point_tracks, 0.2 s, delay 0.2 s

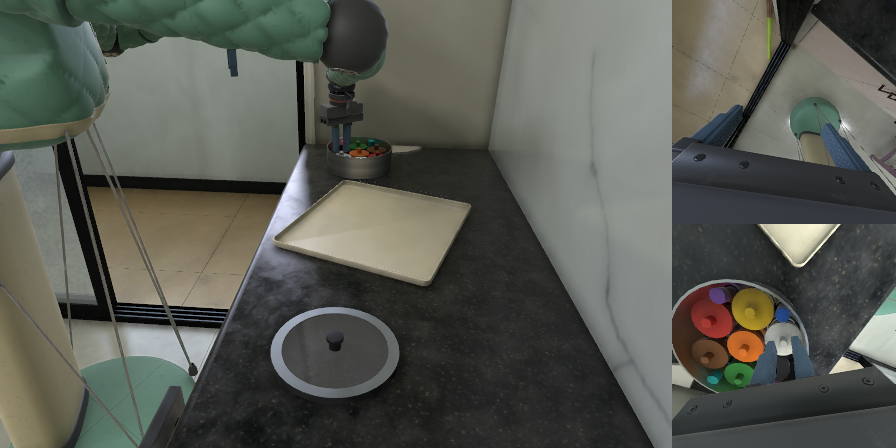R 14 -213 1329, 0 88 47, -86 24 -45, 21. L -310 -467 1438, -1 88 47, 24 46 -85, 110. Base. Camera 515, 0 -88 -47
0: (340.6, 103.0, 1.272)
1: (346.5, 145.0, 1.338)
2: (333.8, 147.5, 1.320)
10: (227.9, 24.4, 1.382)
11: (233.2, 71.6, 1.383)
12: (230.6, 63.7, 1.494)
base: (0.000, 0.000, 0.000)

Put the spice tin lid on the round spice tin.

0: (340.6, 100.9, 1.204)
1: (350.9, 144.4, 1.277)
2: (329.2, 148.8, 1.245)
10: (228.0, 24.6, 1.382)
11: (233.3, 71.7, 1.383)
12: (230.7, 63.8, 1.494)
